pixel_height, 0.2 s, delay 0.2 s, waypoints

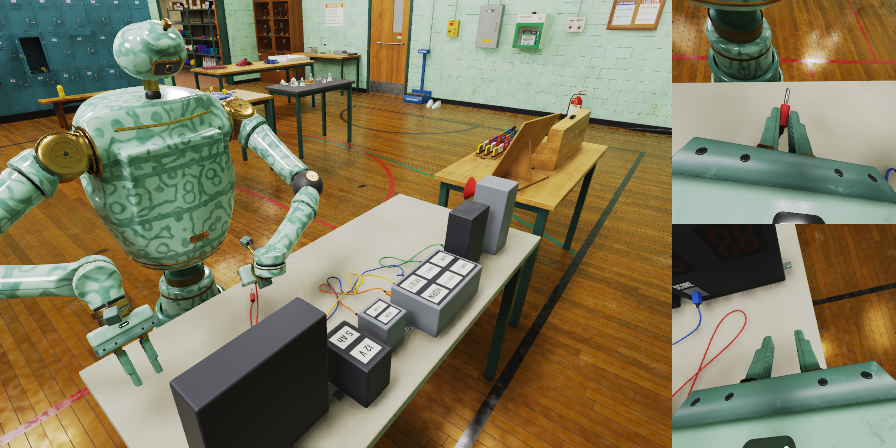R -377 613 536, 43 83 -37, -66 0 -76, 30. L -250 677 935, -39 68 62, 84 0 54, 12. Base. Camera 754, -1 47 88, 100 1 0

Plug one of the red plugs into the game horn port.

R146372141500500500500 L280267094500427502488 B500500500
